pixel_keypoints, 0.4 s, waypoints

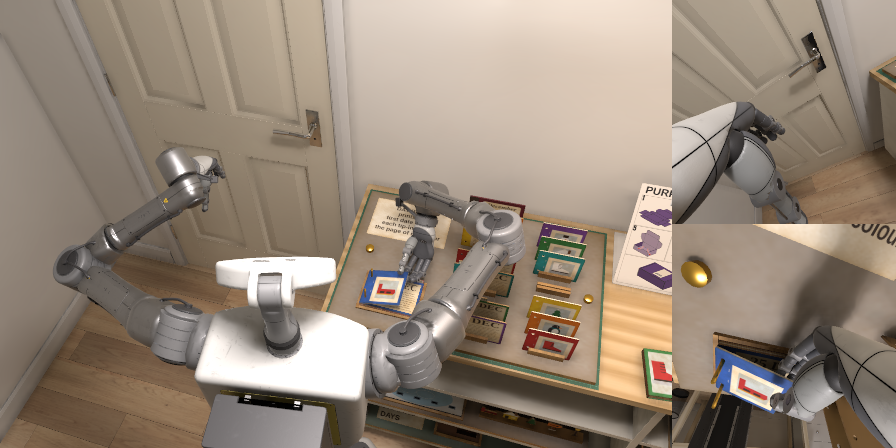R 188 138 1733, -51 77 -37, 36 59 72, 17, tips 16 34 135, 25 67 136, 6 68 136, -11 67 131. L -334 -91 1686, 6 63 78, -15 77 -61, 104, tips 9 10 133, 25 -112 135, 7 -113 135, -11 -113 131. Base. Camera 1523, -6 -63 -78

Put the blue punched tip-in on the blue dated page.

R589522497567564495571578499t500500500i500501500m501501500r500499499 L367402500371474500383424500 B500500500
